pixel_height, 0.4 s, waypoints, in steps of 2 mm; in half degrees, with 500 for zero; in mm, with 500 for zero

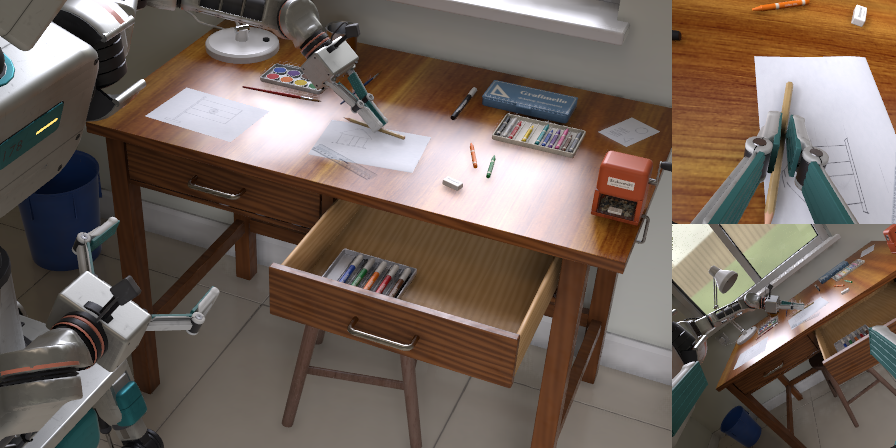R -206 816 1106, 38 7 92, 83 41 -37, 144. L 100 1047 1896, 64 64 -42, -55 0 -83, 7. Camera 1823, 1 57 82, 100 -2 0

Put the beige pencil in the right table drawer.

R163258503500500500501 L376105405500500500501
